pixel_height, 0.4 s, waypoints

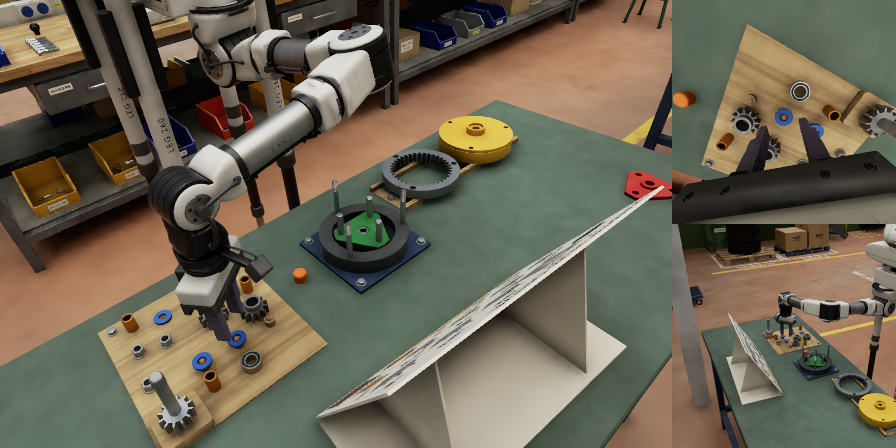R -202 529 443, 1 100 0, -18 0 -98, 42. Base. Camera 591, -5 63 78, 100 8 0

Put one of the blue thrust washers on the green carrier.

R234334024 B500500500
